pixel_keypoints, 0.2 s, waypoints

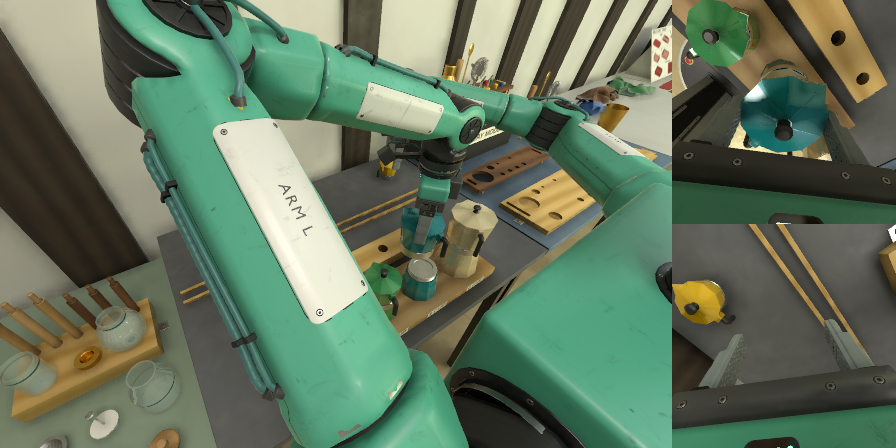R 173 -203 914, -1 74 67, 8 67 -74, 83. L 172 -3 596, -2 74 67, 30 -63 71, 82. Base. Camera 619, 0 -74 -68

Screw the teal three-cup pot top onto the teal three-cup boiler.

R561337539550381533562405539 L609441521596494512592538526 B500499500
